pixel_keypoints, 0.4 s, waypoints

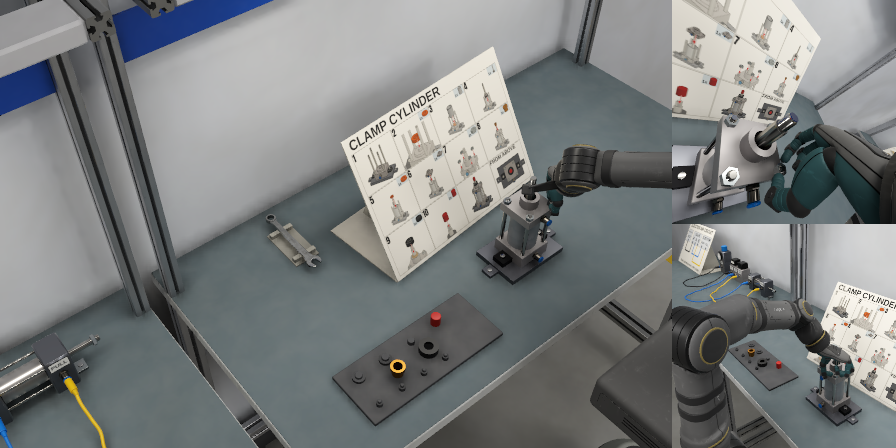R 400 -36 1509, 3 69 72, 13 -72 68, 9, tips 14 24 90, 17 53 91, 6 38 60. Base. Camera 1220, -3 -69 -72

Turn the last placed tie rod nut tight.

R724397500713476502713464498t494506500i506492500m500500499 B500500500
